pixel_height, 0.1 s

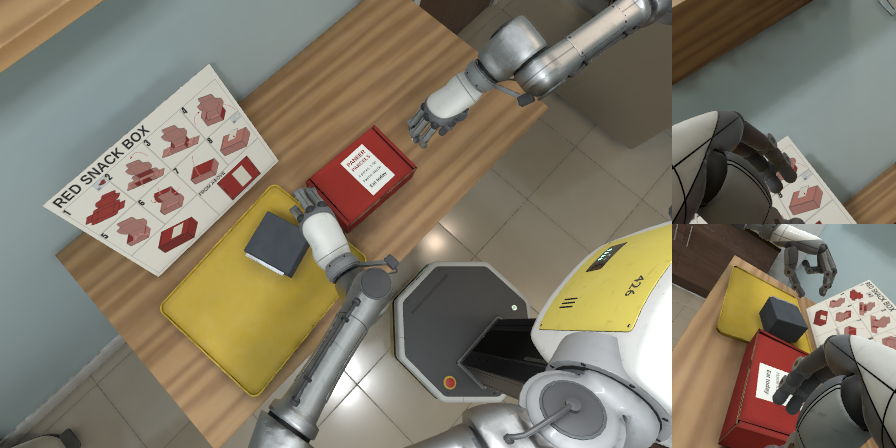R 217 763 403, -5 100 -5, -89 -7 -44, 38, tips 14 24 134, 25 78 136, 7 78 135, -11 78 131. L -53 736 232, -37 71 60, 38 71 -60, 32, tips 15 -26 134, 26 -75 136, 7 -75 135, -11 -44 71. Base. Camera 939, 0 97 25, 100 0 0

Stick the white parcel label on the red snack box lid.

R449123193501508503500t500500500i499500500m500500500 L309205203500500500499t500500500m500499500r500501500 B500500500
